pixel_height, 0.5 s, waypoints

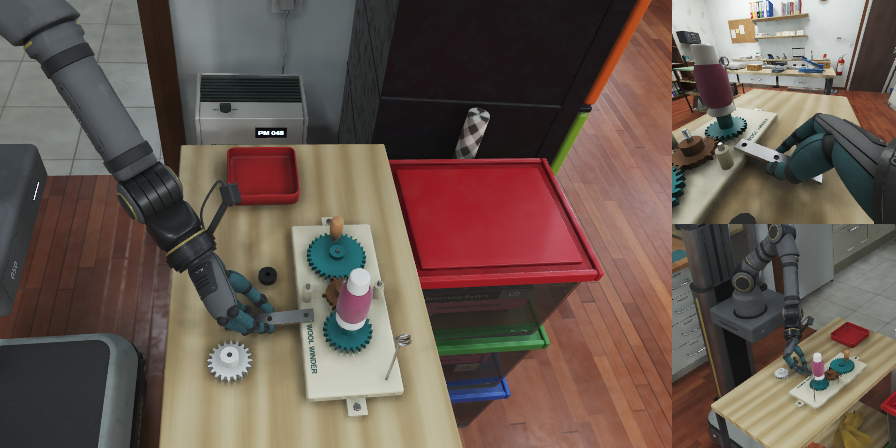R -24 658 398, 72 70 3, 7 -4 -100, 7, tips 13 25 105, 13 52 106, 5 37 55. Base. Camera 673, 8 76 65, 99 -10 0

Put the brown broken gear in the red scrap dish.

R265309031498490508512t499492500i500509499m500499502 B500500500
